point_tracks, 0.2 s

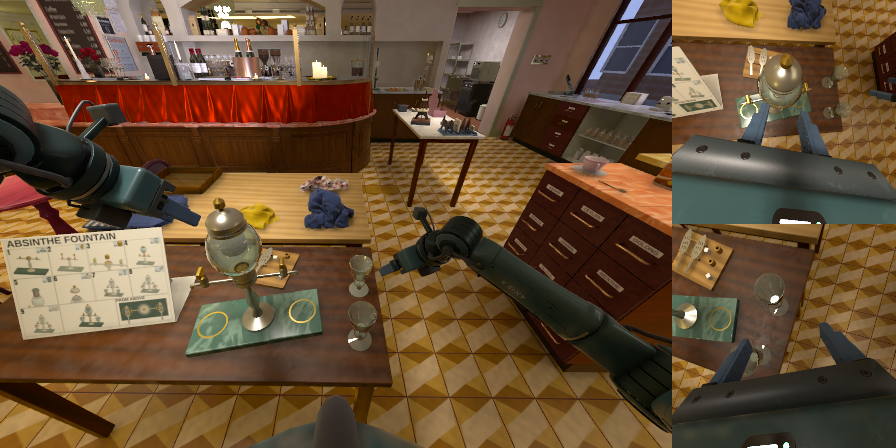R 166 105 596, -25 39 89, 89 -26 37, 94. L -258 -13 378, 15 32 94, 97 15 -21, 40. Base. Head 0 36. Camera 1439, 0 -81 -59
0: (427.2, 250.3, 0.490)
1: (381.0, 270.9, 0.575)
2: (415.8, 256.3, 0.617)
10: (95.9, 178.7, 0.266)
11: (193.2, 218.0, 0.372)
12: (163.1, 212.7, 0.384)
base: (0.000, 0.000, 0.000)
head: (0.000, 0.628)

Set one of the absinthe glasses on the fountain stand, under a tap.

0: (411.8, 257.5, 0.530)
1: (370.8, 276.4, 0.614)
2: (403.5, 261.6, 0.658)
10: (95.8, 178.8, 0.266)
11: (193.2, 218.0, 0.372)
12: (163.1, 212.7, 0.384)
